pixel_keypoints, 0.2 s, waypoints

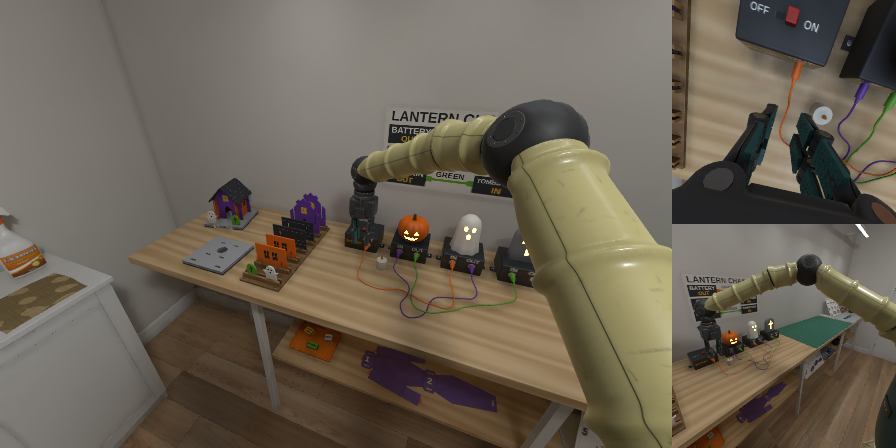R 88 43 926, 0 87 50, 93 19 -32, 29. Base. Camera 613, 0 -87 -49

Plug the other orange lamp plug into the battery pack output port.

R525461450511508459535516446 B500500500
